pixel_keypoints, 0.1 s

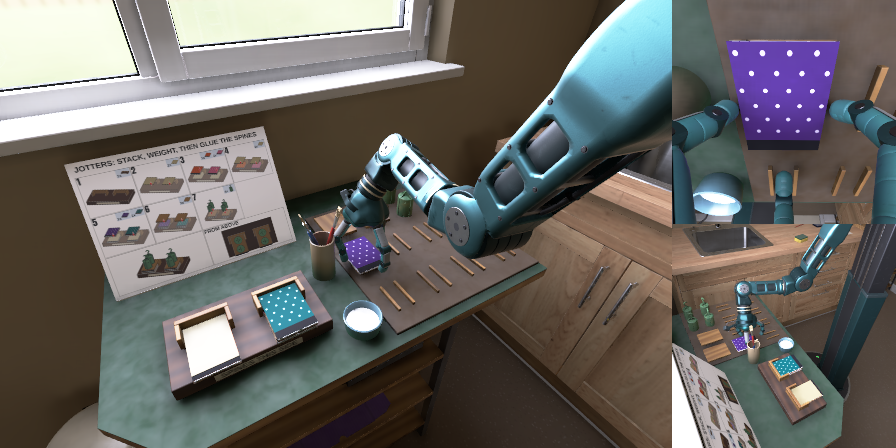R 76 71 774, 10 88 46, 99 -7 -8, 94, tips 0 -55 153, 48 28 152, -48 28 152. Base. Camera 551, -2 -81 -59

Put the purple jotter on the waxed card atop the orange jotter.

R529479506505549506557545505t500499500i500500500m500500500 B500500500
